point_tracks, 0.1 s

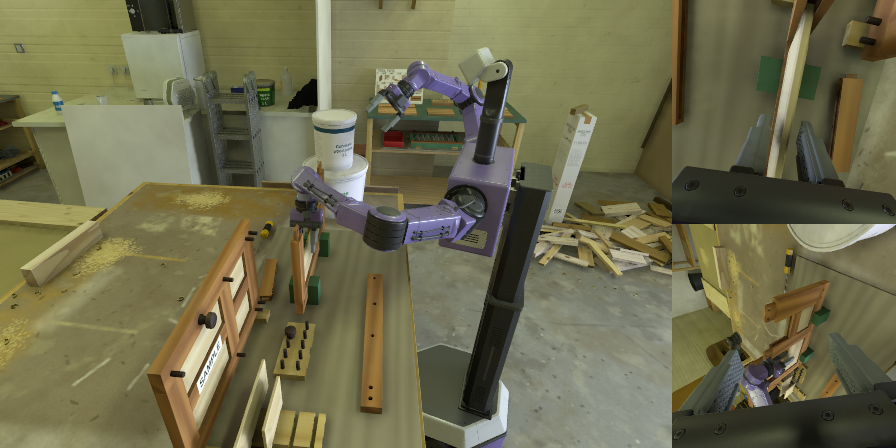R 149 -379 1435, -69 72 11, 63 52 57, 94. L -91 73 1235, -2 94 33, -99 -5 8, 31. Base. Camera 866, 0 -86 -51
0: (399.9, 92.8, 1.422)
1: (367.1, 107.0, 1.402)
2: (385.3, 128.2, 1.467)
10: (305.6, 209.5, 1.195)
11: (297.5, 245.9, 1.237)
12: (313.7, 246.9, 1.233)
base: (0.000, 0.000, 0.000)

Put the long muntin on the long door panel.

0: (400.0, 92.8, 1.422)
1: (367.1, 107.0, 1.403)
2: (385.3, 128.3, 1.468)
10: (304.8, 198.4, 1.184)
11: (292.4, 235.3, 1.227)
12: (317.4, 236.7, 1.221)
